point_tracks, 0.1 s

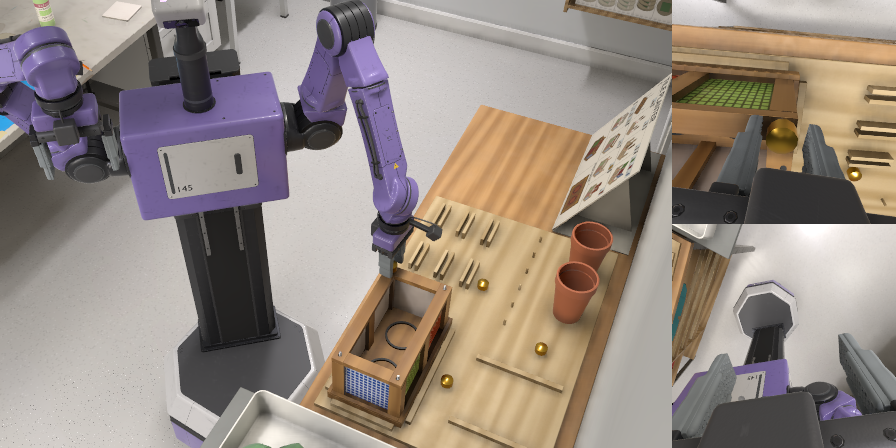R -419 -98 1296, 2 70 72, -98 16 -13, 94. L 121 87 1705, 1 70 71, 54 -61 59, 38. Base. Camera 1454, -1 -70 -72
0: (62.1, 104.9, 1.210)
1: (116.3, 158.4, 1.303)
2: (45.9, 168.6, 1.288)
10: (392.8, 224.5, 1.619)
11: (397.2, 254.5, 1.722)
12: (383.9, 271.7, 1.687)
base: (0.000, 0.000, 0.000)

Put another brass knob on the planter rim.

0: (61.8, 105.0, 1.210)
1: (116.1, 158.4, 1.303)
2: (45.6, 168.7, 1.288)
10: (394.0, 213.2, 1.596)
11: (398.3, 244.0, 1.700)
12: (385.5, 261.6, 1.665)
